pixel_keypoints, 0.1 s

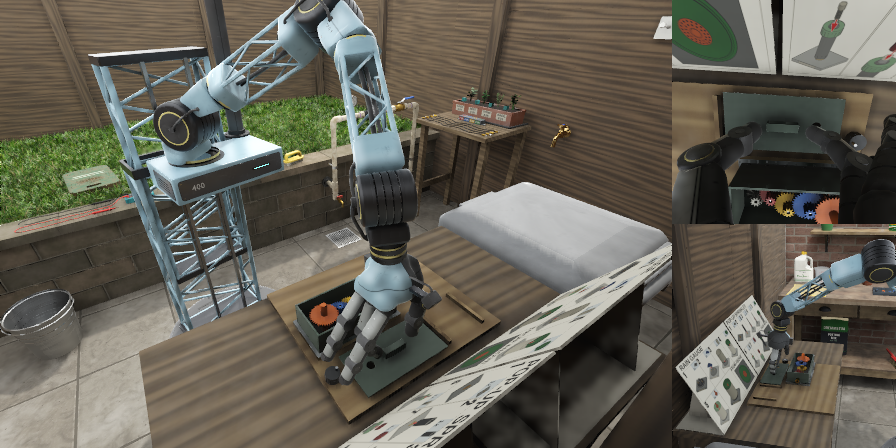R 108 210 632, 12 90 42, -84 31 -43, 59, tips 0 -42 176, 30 125 157, 0 40 178, -30 124 157. Camera 1434, -3 -85 -52

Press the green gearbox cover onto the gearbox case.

R553595510574659510539690507t500500500i500500500m500501500r500500500
